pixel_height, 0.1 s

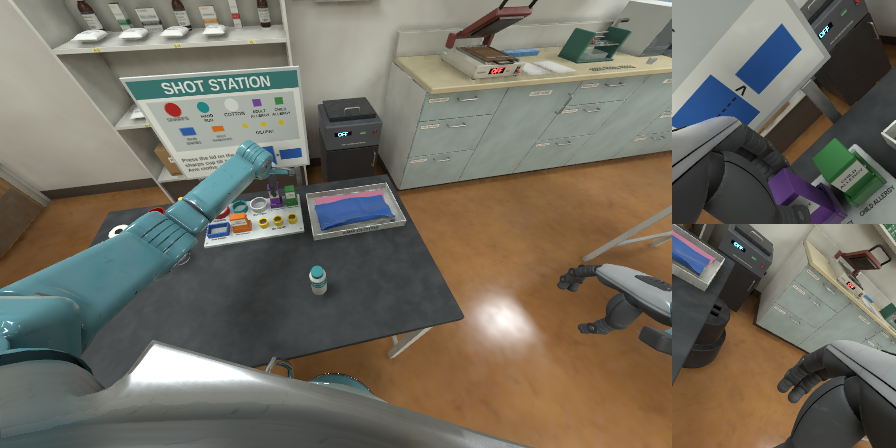R 435 406 139, 0 100 0, 23 0 97, 62, tips 15 8 124, 21 86 125, 4 85 125. L -213 525 574, -3 100 -2, 20 -1 -98, 23, tips 15 -27 124, 21 -66 125, 5 -66 125. Base. Camera 609, 0 78 63, 100 0 0

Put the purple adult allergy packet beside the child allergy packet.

R576304203500500500501t500500500i500500500m500500500 L273189082500500500485t500491498i500506498m499504499 B500500500
